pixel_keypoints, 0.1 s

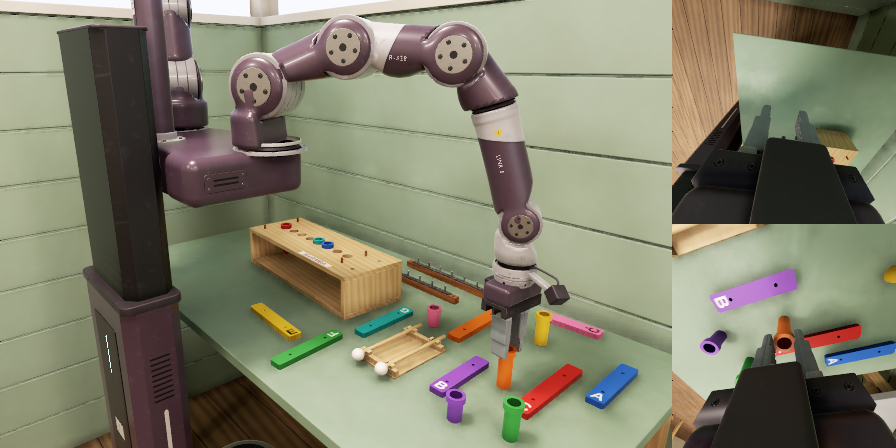R 291 207 865, 1 96 30, 81 -18 56, 29. L -463 -155 1447, 0 95 30, 80 -17 57, 37. Base. Camera 1298, 0 -95 -30

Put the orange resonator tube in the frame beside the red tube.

R675563494666664504672658485 L334354500348416500328419500 B500500500
